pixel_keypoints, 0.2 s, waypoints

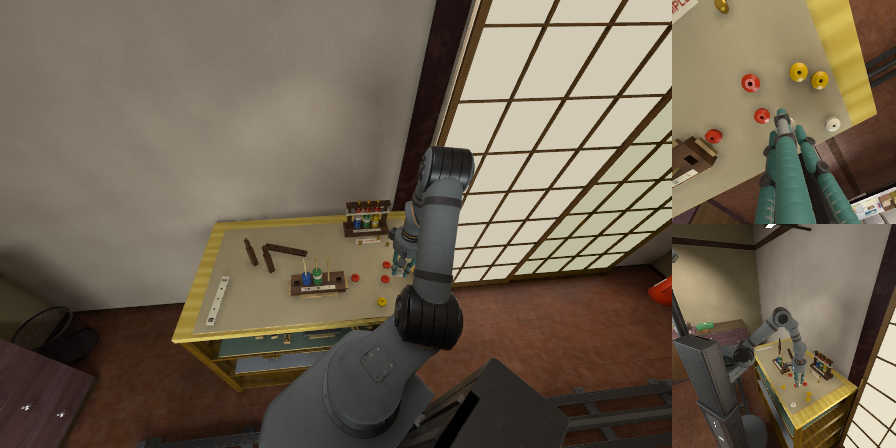R 242 176 926, 0 71 71, 96 -21 21, 32. Base. Camera 866, 0 -71 -70

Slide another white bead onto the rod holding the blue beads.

R561527466552560472558558465
